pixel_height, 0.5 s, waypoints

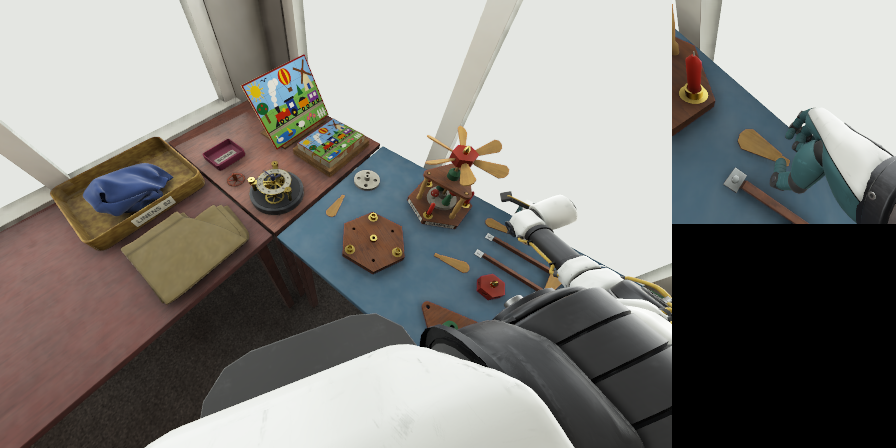R 566 697 456, 0 100 0, 57 0 82, 20, tips 17 22 106, 17 71 107, 6 43 74, -10 40 66, -21 39 60. Base. Camera 732, 0 83 55, 100 0 0

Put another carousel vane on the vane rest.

R505230000500501499501t501500500i500500500m500500500r500500500l500500500 B500500500
